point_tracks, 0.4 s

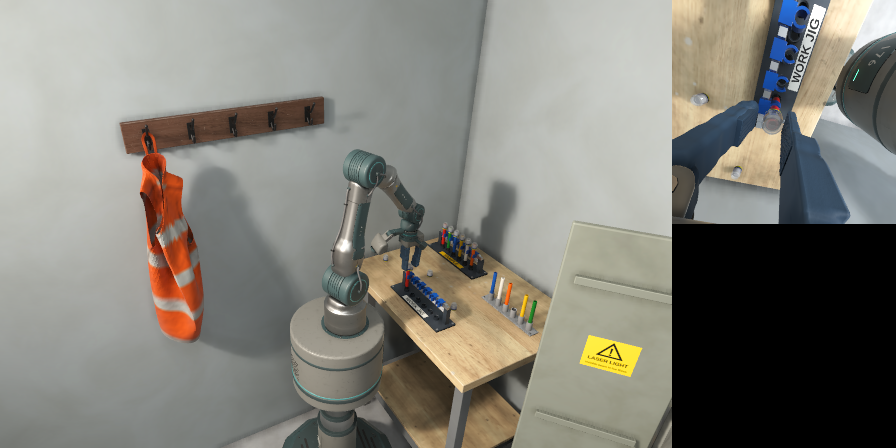R 280 170 1918, -2 88 48, -89 21 -41, 33. Base. Camera 1218, 0 -87 -49
0: (407.5, 239.7, 1.861)
1: (410.3, 263.8, 1.929)
2: (399.3, 267.1, 1.908)
base: (0.000, 0.000, 0.000)

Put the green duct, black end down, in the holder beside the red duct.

0: (418.6, 226.5, 1.808)
1: (420.4, 251.8, 1.876)
2: (410.5, 254.7, 1.856)
